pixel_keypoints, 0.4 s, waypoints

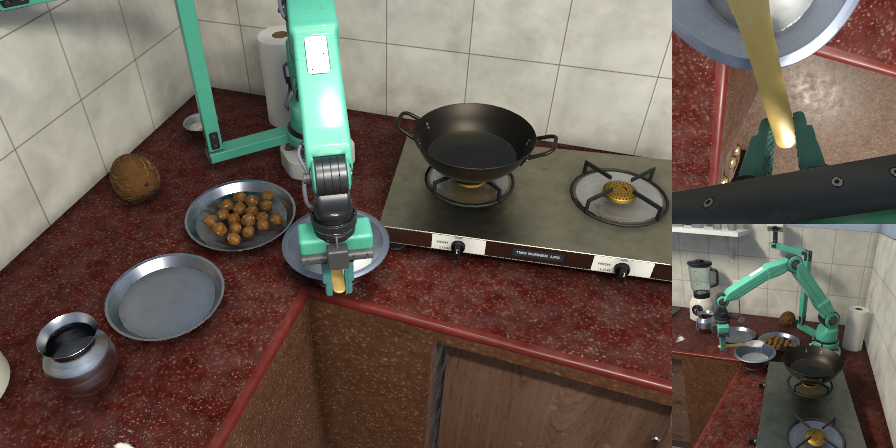R 4 101 1032, 5 77 64, 99 -11 5, 21. Camera 867, -5 -76 -65

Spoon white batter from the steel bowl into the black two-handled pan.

R495438430492529440505527440
